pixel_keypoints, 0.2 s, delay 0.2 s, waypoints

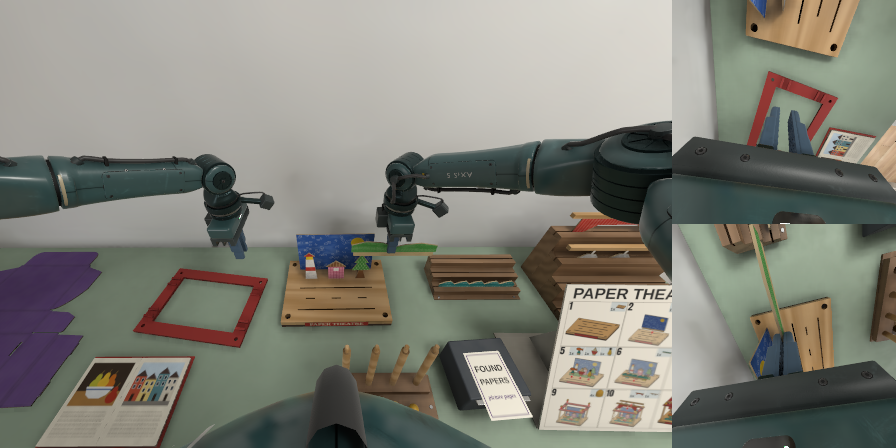R 135 56 629, 0 75 66, 1 66 -75, 2. L -227 64 613, 0 75 66, -1 66 -75, 13. Base. Head 0 41. Camera 631, 0 -75 -66

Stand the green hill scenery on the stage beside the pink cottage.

R515492515513543509513550518 L391480500 B500500500 E503497
